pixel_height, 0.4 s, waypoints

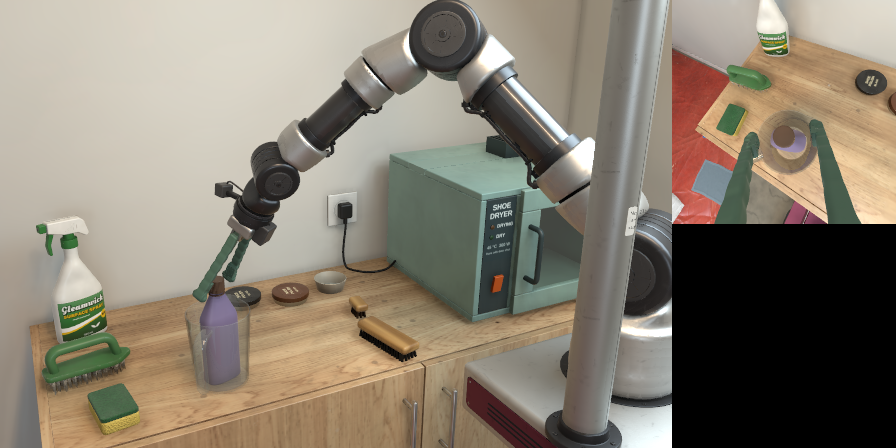R -218 518 1103, -46 87 20, 42 1 91, 77. Camera 719, 0 34 94, 100 0 0

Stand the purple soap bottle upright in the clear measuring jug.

R225261248
